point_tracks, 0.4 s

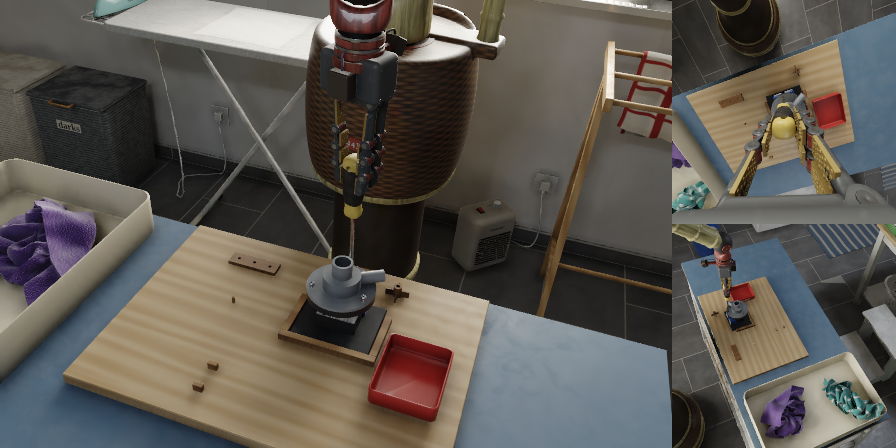R 26 -75 915, -2 81 59, 80 36 -47, 31. Camera 759, 4 -81 -59
0: (356.5, 92.5, 0.844)
1: (338.8, 165.0, 0.927)
2: (367.9, 176.5, 0.903)

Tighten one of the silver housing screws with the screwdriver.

0: (358.0, 91.9, 0.852)
1: (352.5, 166.3, 0.930)
2: (353.2, 173.5, 0.913)
